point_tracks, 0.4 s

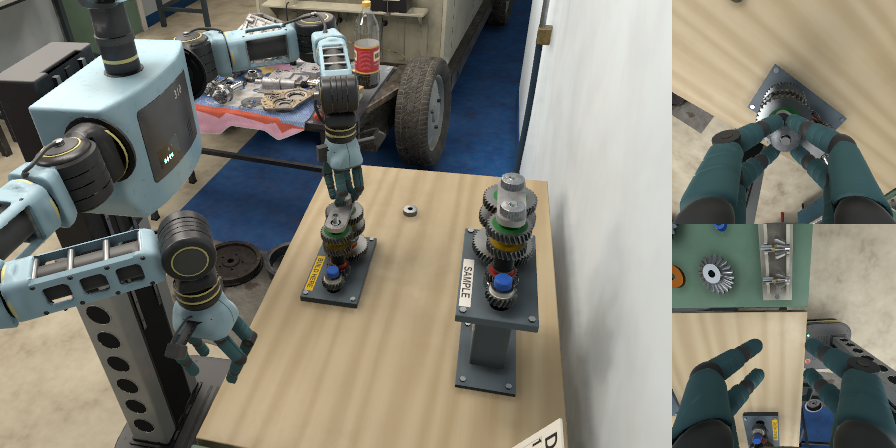R -175 202 850, 5 80 60, -97 -11 22, 43, tips 19 -30 131, 19 29 131, -19 30 131, -19 -30 131. L 16 -60 1183, 5 80 60, 36 54 -76, 3, tips 19 10 130, 19 -9 130, -19 -12 130, -19 15 131. Base. Camera 828, -5 -80 -60
0: (200.8, 302.2, 0.778)
1: (236.0, 364.2, 0.843)
2: (196.3, 357.3, 0.857)
3: (0.019, -0.030, 0.131)
4: (0.019, 0.029, 0.131)
5: (-0.019, 0.030, 0.131)
6: (-0.019, -0.030, 0.131)
10: (340.3, 141.9, 1.111)
11: (344.9, 196.7, 1.174)
12: (340.7, 191.0, 1.191)
13: (0.019, 0.010, 0.130)
14: (0.019, -0.009, 0.130)
15: (-0.019, -0.012, 0.130)
16: (-0.019, 0.015, 0.131)
base: (0.000, 0.000, 0.000)

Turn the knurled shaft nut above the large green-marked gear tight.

0: (200.2, 302.3, 0.777)
1: (235.6, 364.2, 0.843)
2: (195.9, 357.4, 0.857)
4: (0.019, 0.030, 0.131)
6: (-0.019, -0.031, 0.131)
10: (339.9, 141.7, 1.109)
11: (339.3, 195.9, 1.175)
12: (345.1, 191.3, 1.187)
13: (0.018, 0.002, 0.126)
14: (0.019, 0.006, 0.123)
15: (-0.019, 0.001, 0.124)
16: (-0.019, 0.000, 0.124)
